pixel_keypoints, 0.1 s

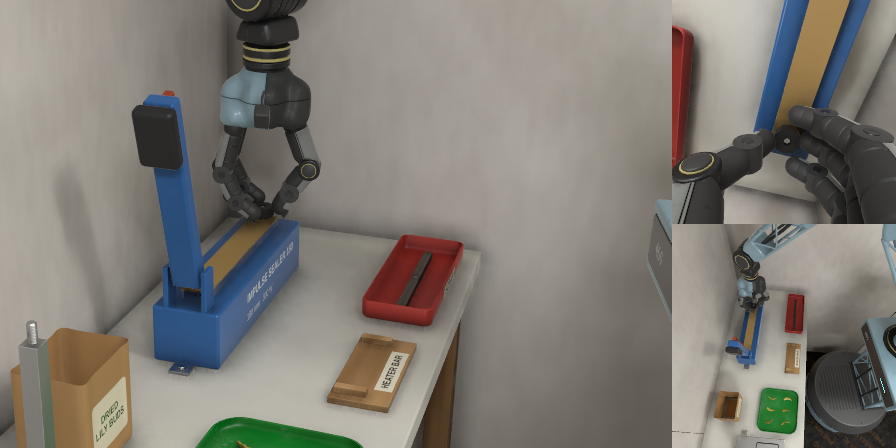R -92 -33 1407, -3 93 37, -100 -5 3, 23, tips 0 -21 175, 30 13 176, 0 26 180, -30 13 176. Base. Camera 1428, 3 -93 -37

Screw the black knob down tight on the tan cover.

R429329500438465496419459504t500510496i500499500m500484496 B500500500
